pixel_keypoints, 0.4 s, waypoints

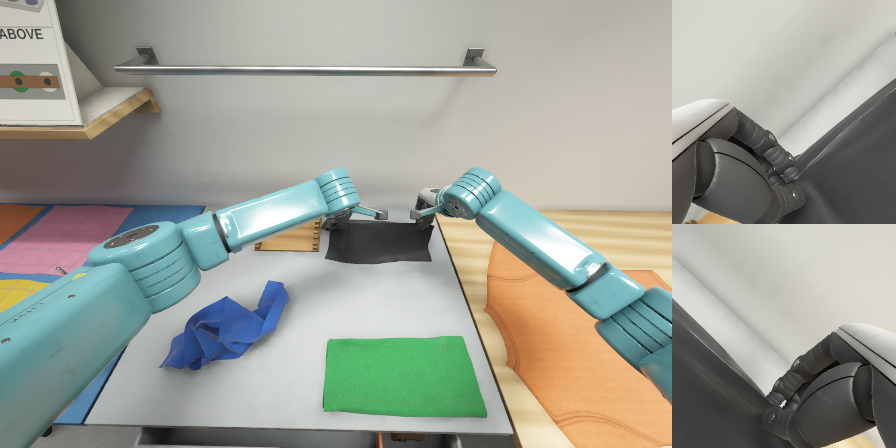R 217 0 656, 1 66 75, 1 -75 66, 0, tips 16 42 123, 21 55 125, 4 53 124. L 16 -1 657, 0 66 75, -2 75 -66, 0, tips 15 -42 123, 22 -55 125, 4 -55 124. Base. Head 0 45. Camera 1292, 0 -71 -71

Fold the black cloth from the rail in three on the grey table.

R599435475587497477584484485t501511496i500492497m500498499 L508435476505495482505486482t502489496i499508497m500503499 B500500500 E500500
